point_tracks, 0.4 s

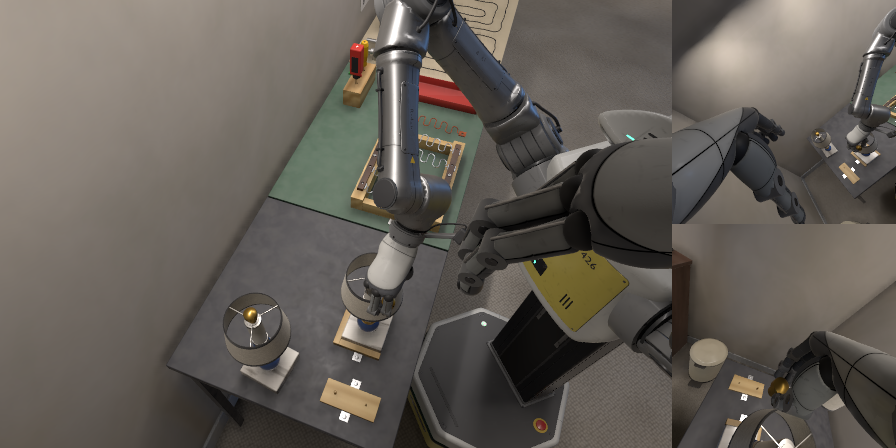R 103 152 876, 0 58 81, -58 67 -48, 20, tips 15 31 134, 26 67 135, 7 67 135, -11 47 60. L 153 39 276, 1 58 82, 89 37 -27, 104, tips 9 10 133, 25 -112 135, 6 -113 135, -11 -113 131. Base. Camera 1915, -1 -58 -82
0: (393.4, 269.7, 0.778)
1: (392.3, 292.7, 0.885)
2: (381.8, 307.8, 0.866)
3: (0.015, 0.031, 0.134)
4: (0.026, 0.067, 0.135)
5: (0.007, 0.067, 0.135)
6: (-0.011, 0.047, 0.060)
10: (715.2, 146.5, 0.178)
11: (693.5, 329.0, 0.259)
12: (484.5, 247.7, 0.292)
13: (0.009, 0.010, 0.133)
14: (0.025, -0.112, 0.135)
15: (0.006, -0.113, 0.135)
16: (-0.011, -0.113, 0.131)
base: (0.000, 0.000, 0.000)

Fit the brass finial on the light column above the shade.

0: (376.8, 232.7, 0.827)
1: (376.0, 260.8, 0.931)
2: (370.5, 269.9, 0.919)
3: (0.017, 0.047, 0.130)
4: (0.025, 0.058, 0.133)
5: (0.007, 0.061, 0.132)
10: (706.2, 141.5, 0.179)
11: (687.6, 324.6, 0.260)
12: (480.3, 244.3, 0.294)
